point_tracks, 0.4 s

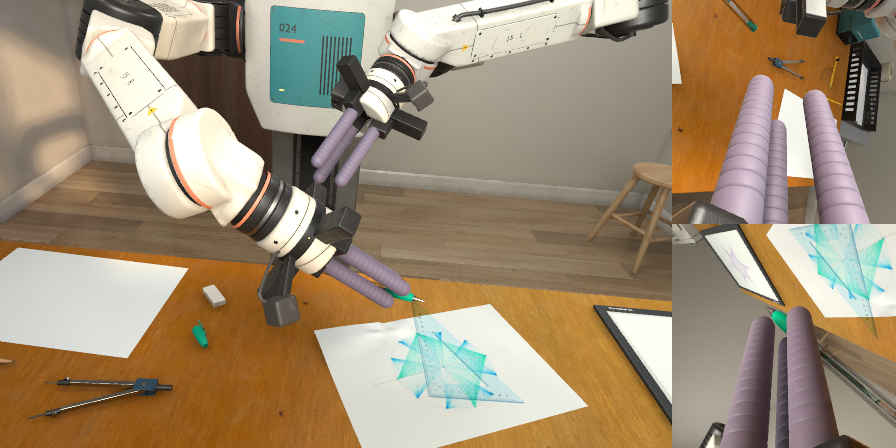R 61 70 525, 78 51 37, -57 82 7, 13. L -11 -67 606, -51 78 -36, -45 -60 -66, 27. Camera 463, 7 -88 -47
0: (302.7, 231.7, 0.481)
1: (399.6, 274.9, 0.524)
2: (382.3, 299.2, 0.526)
10: (372.1, 103.9, 0.650)
11: (317.7, 157.1, 0.591)
12: (335.0, 182.1, 0.622)

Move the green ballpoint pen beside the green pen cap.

0: (289.7, 180.3, 0.501)
1: (383.6, 229.2, 0.541)
2: (368.0, 247.1, 0.548)
10: (363.9, 106.6, 0.649)
11: (308.0, 159.4, 0.589)
12: (326.9, 184.8, 0.619)
